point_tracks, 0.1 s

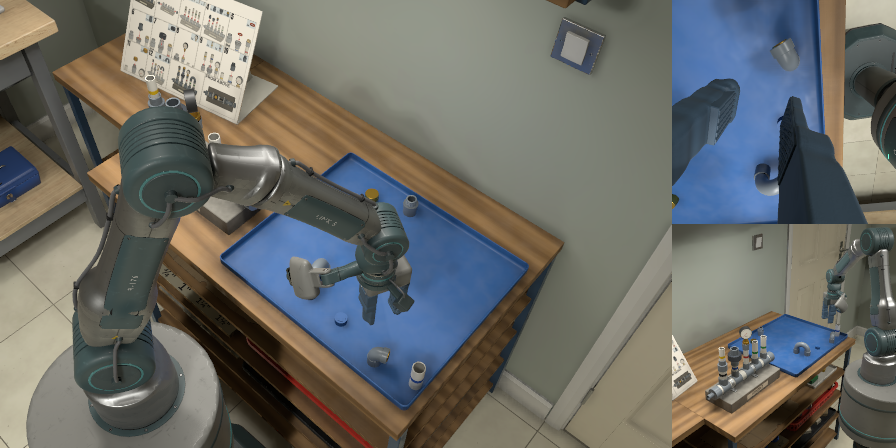R 67 169 1236, -2 62 79, -92 29 -25, 39. Base. Camera 1209, 1 -63 -78
0: (374.7, 277.5, 1.142)
1: (385.0, 307.8, 1.243)
2: (356.2, 318.1, 1.228)
base: (0.000, 0.000, 0.000)

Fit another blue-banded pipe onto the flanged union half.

0: (398.0, 303.9, 1.130)
1: (407.0, 332.7, 1.231)
2: (378.2, 343.6, 1.216)
